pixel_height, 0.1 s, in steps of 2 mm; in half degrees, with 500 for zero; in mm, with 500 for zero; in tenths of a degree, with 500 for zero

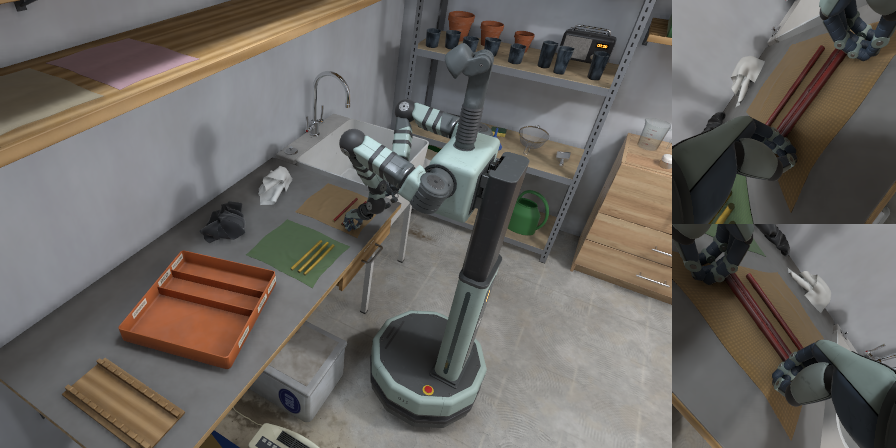R 200 1178 1596, -4 100 1, -90 -4 43, 0, tips 13 39 101, 17 45 103, 3 46 103, -10 46 102. L 110 1178 1461, -1 100 3, 76 3 -65, 0, tips 13 -38 102, 18 -46 104, 4 -51 104, -11 -47 102. Base. Camera 2039, 2 62 78, 100 -3 0

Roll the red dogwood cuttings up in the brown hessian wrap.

R374207430500500500504t500495503i501503502m500503502r500501500 L354227430500500500500t502491496i499506497m500503499r500501500 B500500500
